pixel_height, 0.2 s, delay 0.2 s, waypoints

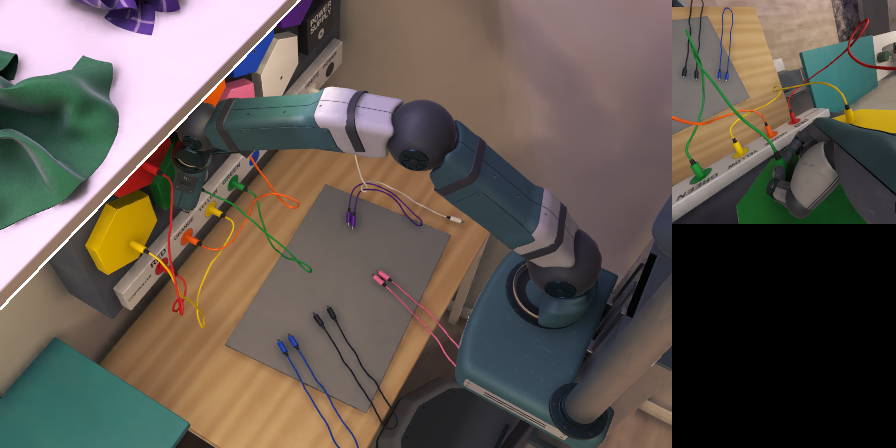R -256 1052 786, -14 73 67, -34 59 -73, 1, tips 21 34 106, 19 56 108, 6 46 62. Base. Camera 1493, 1 83 55, 100 -1 0

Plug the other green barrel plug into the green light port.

R189182444501500501499t499518489i503482487m500499499 B500500500
